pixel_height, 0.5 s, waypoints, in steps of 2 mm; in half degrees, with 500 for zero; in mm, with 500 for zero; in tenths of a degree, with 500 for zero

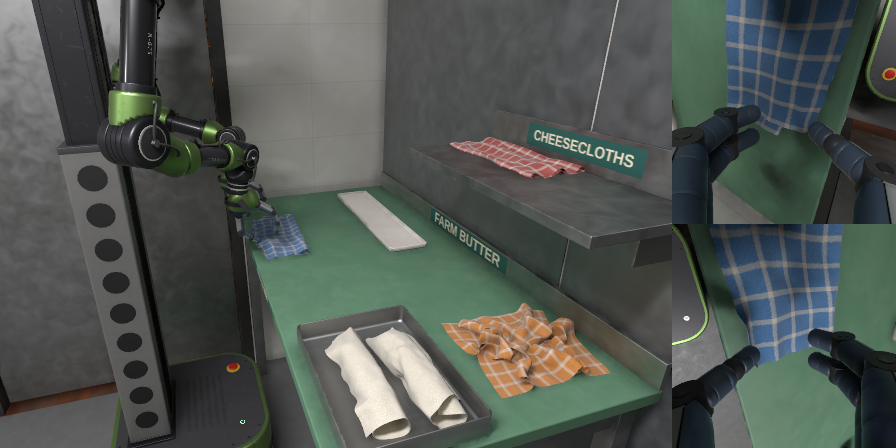R -208 526 1198, 47 87 15, 83 -50 27, 42, tips 0 -30 146, 12 29 147, -12 29 147. L -275 526 1405, 47 87 15, -82 50 -27, 41, tips 0 30 146, 12 -29 147, -12 -29 147. Base. Camera 1393, 0 39 92, 100 1 0

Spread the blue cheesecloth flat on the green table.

R261234431501500495510t500495500i500505500m500505500 L250208431501500496509t500505500i500495500m500495500 B500500500
